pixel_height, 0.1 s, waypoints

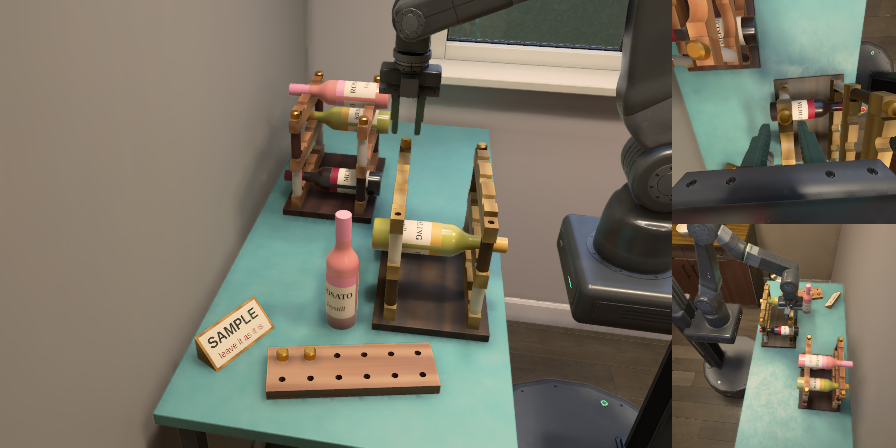R 142 473 1056, 0 100 0, 99 0 -14, 33. Base. Camera 757, 1 55 83, 100 -1 0

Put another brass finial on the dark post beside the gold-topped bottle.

R394133294500501499500 B500500500
